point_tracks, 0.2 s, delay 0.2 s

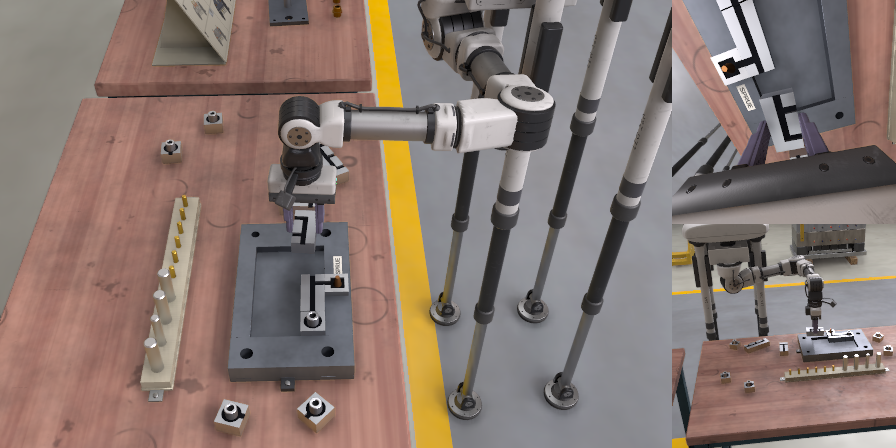R -56 1 1343, 0 71 70, -100 -4 5, 41. Base. Camera 1895, -1 -72 -70
0: (301.1, 172.1, 1.258)
1: (320.7, 224.3, 1.341)
2: (286.6, 223.0, 1.344)
base: (0.000, 0.000, 0.000)

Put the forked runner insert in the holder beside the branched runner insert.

0: (308.4, 189.0, 1.251)
1: (316.2, 239.6, 1.336)
2: (304.5, 239.8, 1.335)
